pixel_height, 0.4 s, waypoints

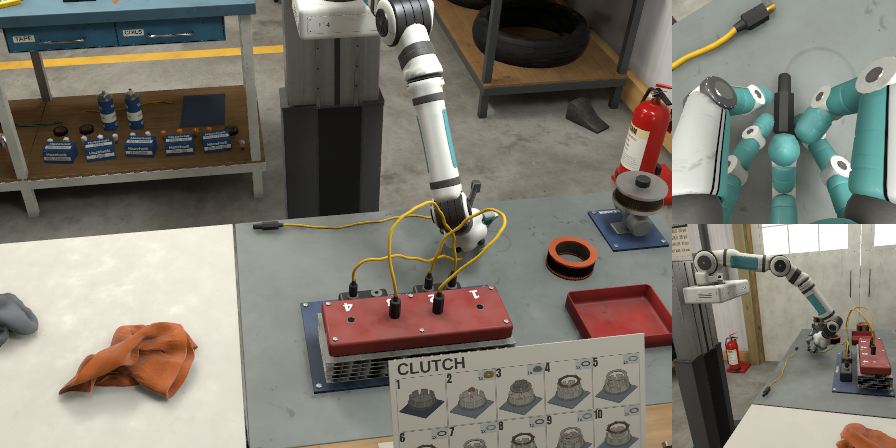R 317 1136 1423, 32 75 58, 24 52 -82, 30, tips 0 -31 147, 26 -8 108, 10 13 152, 12 -17 93, -16 -6 152. Base. Camera 1164, 0 61 79, 100 0 0

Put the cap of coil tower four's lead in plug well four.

R441220077485493486485t500499501i500500500m488490494r500500500l513508494 B500500500
